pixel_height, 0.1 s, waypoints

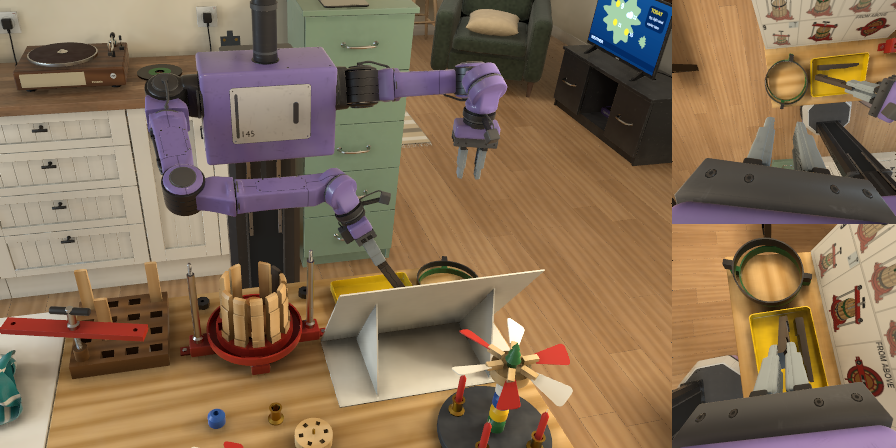R 129 899 1201, 50 86 -8, 20 -21 -96, 11. L 327 686 1253, -1 100 0, -100 -1 4, 28. Base. Camera 1019, 2 56 83, 100 -3 0

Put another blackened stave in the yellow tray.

R363269090497502514489 L467171333499500499500
